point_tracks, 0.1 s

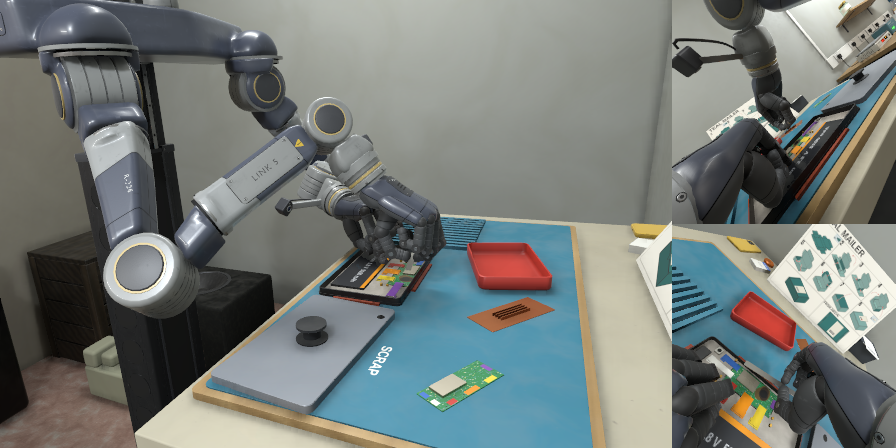R 114 60 687, 8 96 27, 95 1 -30, 0, tips 17 36 106, 19 53 108, 7 43 70, -10 40 63, -22 39 57. L 77 56 774, 41 86 -28, -36 44 82, 0, tips 20 -44 80, 17 -48 124, 6 -44 75, -10 -40 66, -22 -39 60. Base. Camera 1140, -5 -96 -28
0: (409.6, 183.5, 0.654)
1: (405.4, 263.3, 0.689)
2: (419.0, 263.8, 0.684)
3: (0.017, 0.036, 0.106)
4: (0.019, 0.053, 0.108)
5: (0.007, 0.043, 0.070)
6: (-0.010, 0.040, 0.063)
7: (-0.022, 0.039, 0.057)
10: (351.0, 195.6, 0.808)
11: (378.9, 259.1, 0.782)
12: (384.3, 254.5, 0.766)
13: (0.020, -0.044, 0.080)
14: (0.017, -0.048, 0.124)
15: (0.006, -0.044, 0.075)
16: (-0.010, -0.040, 0.066)
17: (-0.022, -0.039, 0.060)
base: (0.000, 0.000, 0.000)

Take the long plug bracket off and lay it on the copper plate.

0: (439.7, 188.9, 0.619)
1: (433.1, 272.9, 0.654)
2: (447.6, 272.6, 0.651)
3: (0.018, 0.040, 0.104)
4: (0.019, 0.050, 0.106)
5: (0.007, 0.043, 0.069)
6: (-0.010, 0.041, 0.063)
7: (-0.021, 0.039, 0.057)
10: (353.4, 204.0, 0.810)
11: (380.8, 268.0, 0.787)
12: (386.3, 263.9, 0.770)
14: (0.021, -0.028, 0.114)
16: (-0.010, -0.041, 0.067)
